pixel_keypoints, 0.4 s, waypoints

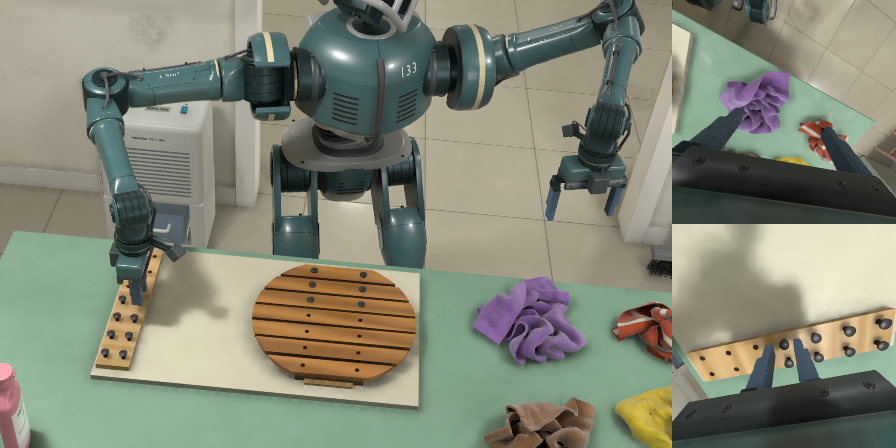R -378 132 1912, -6 75 66, -7 65 -75, 27. L 466 -25 1903, -6 75 66, 98 -7 18, 110. Base. Camera 2218, 6 -75 -66

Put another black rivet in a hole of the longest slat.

R299539504306594504302619504 B500500500
